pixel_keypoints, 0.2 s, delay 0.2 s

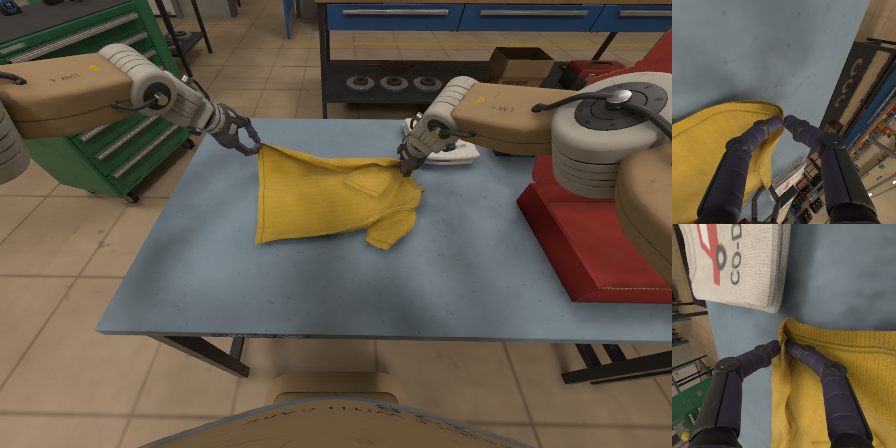R 186 -172 712, 0 2 100, 0 100 -2, 0, tips 0 -10 144, 0 7 143. L -209 -213 668, 29 1 96, -10 -99 4, 0, tips 0 7 147, 0 -8 148. Base. Head 0 52. Camera 484, 0 -61 -79

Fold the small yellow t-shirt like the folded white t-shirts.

R577387510564398508564409509t500519490i500474485 L391360529420376525422387526t500473484i500539474 B500500500
